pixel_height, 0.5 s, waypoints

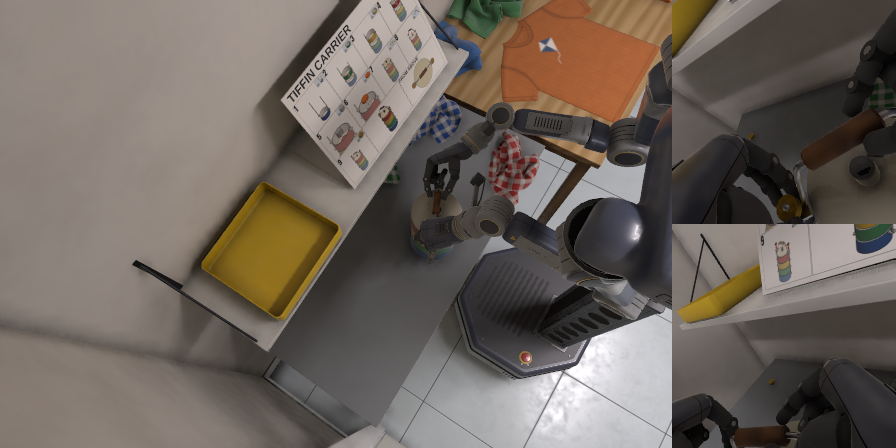R 102 1182 502, -22 44 -87, -97 0 24, 9, tips 15 30 125, 15 64 125, 6 43 74, -10 40 66, -21 39 60. L 91 1228 399, 0 100 0, 100 0 -7, 14, tips 16 -32 124, 24 -61 126, 5 -62 125, -10 -41 57, -21 -41 52. Base. Camera 1484, -12 93 34, 99 13 0

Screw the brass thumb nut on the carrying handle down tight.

R436192301500500500498t500502499i500500500m500500500r500500500l500500499 L434237256500544499486t501485495i498510496m501508497r499497498l500499499
